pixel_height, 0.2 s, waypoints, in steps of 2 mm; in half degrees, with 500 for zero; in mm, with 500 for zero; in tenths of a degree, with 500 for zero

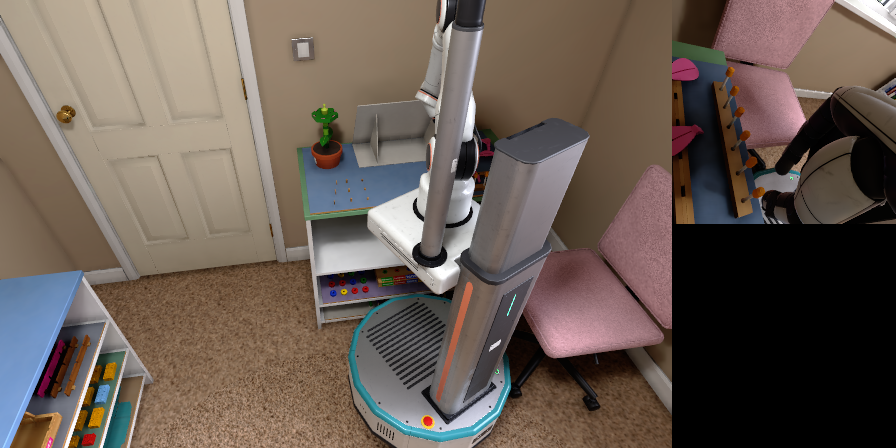R 423 884 1287, 0 100 0, 84 0 -55, 9, tips 21 44 177, 22 88 178, 9 62 105, -14 57 94, -30 56 85. Base. Camera 1766, -2 67 74, 100 4 0

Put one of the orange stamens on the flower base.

R456171429500500500501t500501499i500501500m500500500r500500500l500500501 B500500500
